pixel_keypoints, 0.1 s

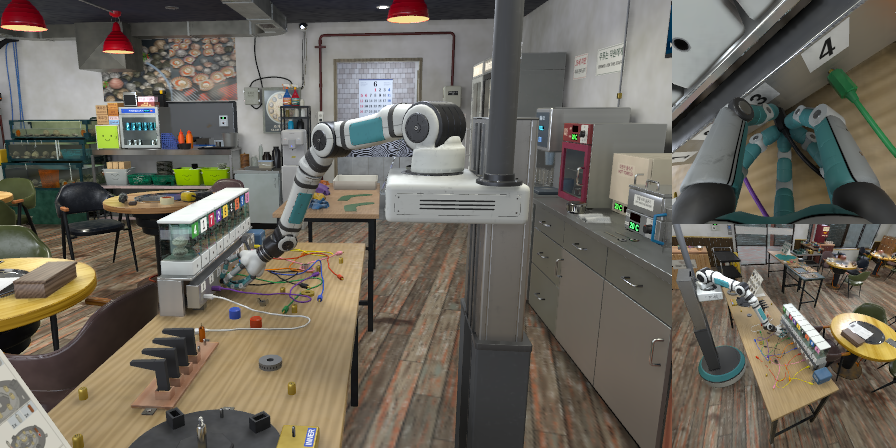R -365 193 1766, -79 59 20, 61 78 11, 17, tips 0 -24 147, 13 -3 142, 7 10 143, -7 11 142, -13 -1 142. Base. Camera 1418, -1 -98 -21

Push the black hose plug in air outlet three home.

R415551499386577499390584498t500500500i484504490m490487490r509487491l515502492
